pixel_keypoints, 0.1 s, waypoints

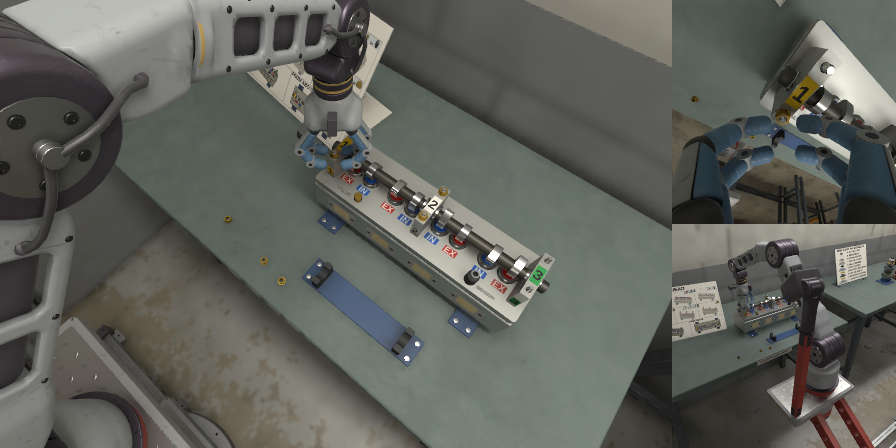R -3 -114 691, 1 59 81, 100 2 -2, 24, tips 18 -19 131, 18 20 131, -18 19 131, -18 -19 130. Base. Camera 1639, -1 -42 -91

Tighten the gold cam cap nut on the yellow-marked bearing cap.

R494323499496410493512393510t500500500i500501500m500500500r500500500 B500500500
